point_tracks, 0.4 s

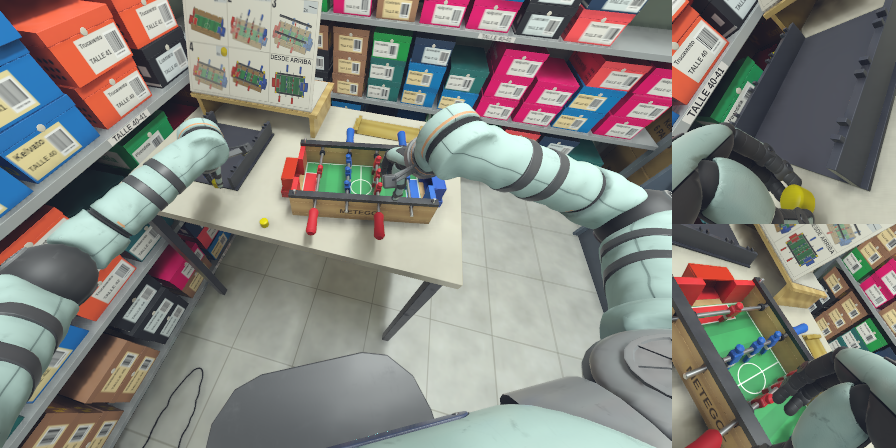R 111 -75 516, -2 57 82, -22 -80 56, 37, tips 12 15 105, 18 64 105, 3 65 106. L -308 -110 658, -2 57 82, 71 59 -39, 16, tips 13 -24 105, 18 -53 106, 4 -53 105. Base. Head -12 49. Camera 550, 2 -57 -82
0: (404.1, 134.8, 0.418)
1: (394.7, 196.2, 0.500)
2: (385.1, 175.9, 0.532)
3: (0.012, 0.015, 0.105)
4: (0.018, 0.064, 0.105)
5: (0.003, 0.065, 0.106)
10: (195.5, 141.5, 0.559)
11: (219.0, 183.9, 0.651)
12: (211.6, 176.5, 0.665)
13: (0.013, -0.024, 0.105)
14: (0.018, -0.053, 0.106)
15: (0.004, -0.053, 0.105)
base: (0.000, 0.000, 0.000)
head: (-0.201, 0.849)

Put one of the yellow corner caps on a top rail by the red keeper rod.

0: (404.2, 135.0, 0.418)
1: (394.8, 196.4, 0.500)
2: (385.2, 175.9, 0.532)
3: (0.012, 0.014, 0.105)
4: (0.018, 0.065, 0.105)
5: (0.003, 0.065, 0.105)
10: (205.4, 121.3, 0.505)
11: (226.8, 169.5, 0.598)
12: (223.9, 164.1, 0.609)
13: (0.014, -0.032, 0.103)
14: (0.017, -0.048, 0.104)
15: (0.004, -0.050, 0.104)
